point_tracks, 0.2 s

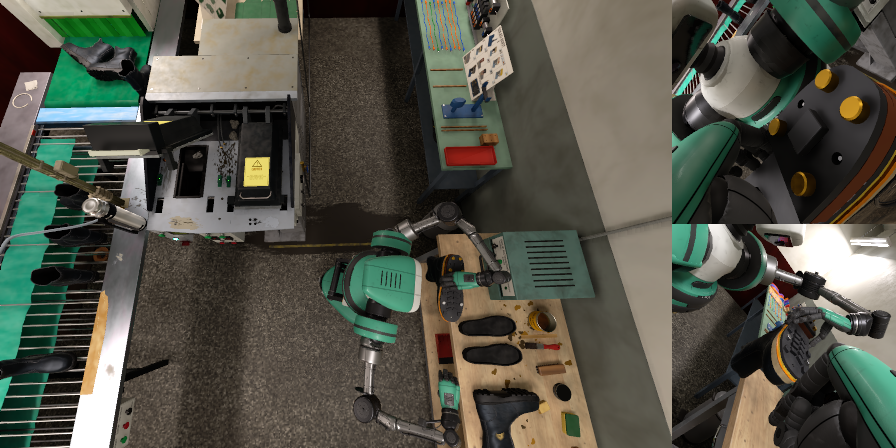R 440 625 1103, 24 -16 96, -4 -99 -16, 0, tips 21 44 80, 18 48 125, 7 44 74, -10 40 66, -22 38 60. L 540 263 1217, -4 41 91, 99 12 -1, 80, tips 18 -2 125, 21 -97 126, 4 -97 125, -13 -99 122, -28 -94 107. Base. Camera 2448, 1 -27 -96
0: (444.4, 394.7, 0.988)
1: (440.0, 374.3, 1.104)
2: (440.1, 370.1, 1.101)
3: (0.021, 0.044, 0.080)
4: (0.018, 0.048, 0.125)
5: (0.007, 0.044, 0.074)
6: (-0.010, 0.040, 0.066)
7: (-0.022, 0.038, 0.060)
10: (464.5, 273.7, 1.108)
11: (462.6, 281.2, 1.216)
12: (441.1, 278.5, 1.217)
13: (0.018, -0.002, 0.125)
14: (0.021, -0.097, 0.126)
15: (0.004, -0.097, 0.125)
16: (-0.013, -0.099, 0.122)
17: (-0.028, -0.094, 0.107)
base: (0.000, 0.000, 0.000)

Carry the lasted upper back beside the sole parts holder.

0: (444.1, 394.7, 0.988)
1: (439.7, 374.4, 1.104)
2: (439.8, 370.1, 1.101)
3: (0.022, 0.045, 0.081)
4: (0.017, 0.048, 0.125)
5: (0.006, 0.043, 0.074)
10: (464.7, 273.5, 1.103)
11: (461.2, 280.9, 1.211)
12: (442.8, 278.6, 1.212)
13: (0.018, -0.056, 0.113)
14: (0.021, -0.068, 0.126)
15: (0.004, -0.081, 0.124)
16: (-0.013, -0.092, 0.123)
17: (-0.028, -0.094, 0.108)
base: (-0.006, 0.048, -0.002)
